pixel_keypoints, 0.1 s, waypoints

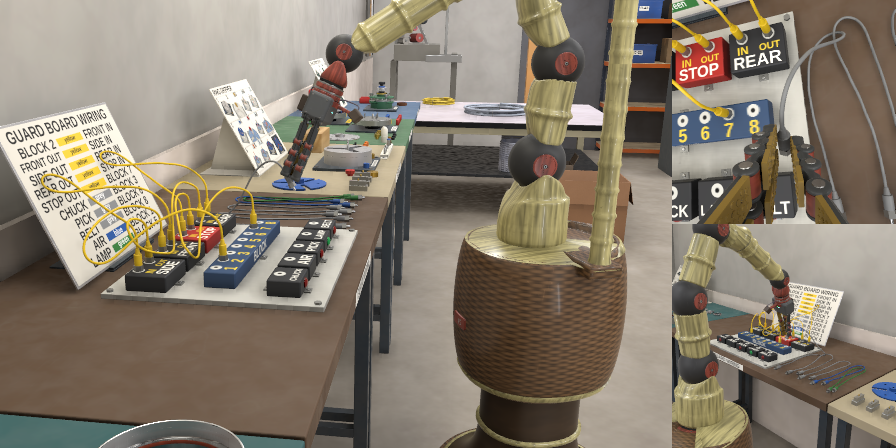R -93 -119 1620, -40 90 14, 21 -6 98, 12. Base. Camera 1322, 1 -96 -27

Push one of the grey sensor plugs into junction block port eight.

R479351486450420494452420487 B500500500
